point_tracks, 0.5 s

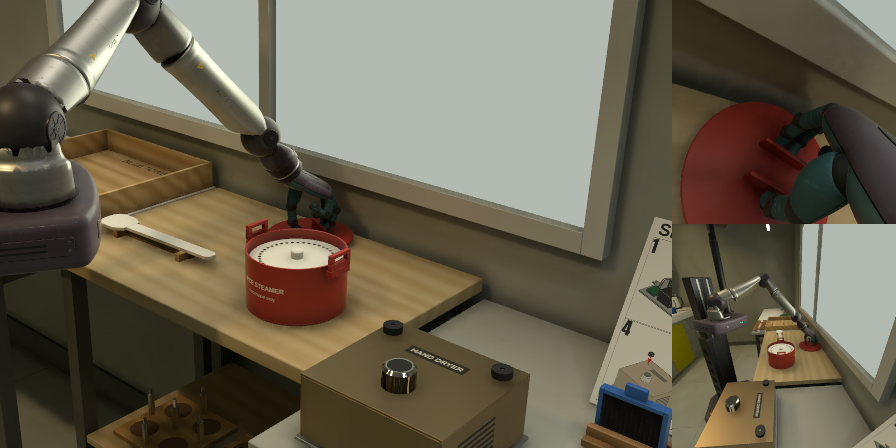R -52 5 1894, -2 93 37, 89 -15 43, 46, tips 15 16 124, 24 77 126, 6 76 125, -10 41 66, -22 39 59. Base. Camera 735, 2 -93 -37
0: (310.2, 169.2, 1.850)
1: (294.5, 228.0, 1.880)
2: (323.9, 223.1, 1.908)
3: (0.015, 0.016, 0.124)
4: (0.024, 0.077, 0.126)
5: (0.006, 0.076, 0.125)
6: (-0.010, 0.041, 0.066)
7: (-0.022, 0.039, 0.059)
base: (0.000, 0.000, 0.000)

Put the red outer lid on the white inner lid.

0: (310.2, 169.2, 1.849)
1: (299.3, 227.2, 1.884)
2: (319.3, 223.9, 1.903)
3: (0.016, 0.032, 0.121)
4: (0.023, 0.066, 0.124)
5: (0.006, 0.067, 0.123)
6: (-0.010, 0.041, 0.064)
7: (-0.021, 0.040, 0.057)
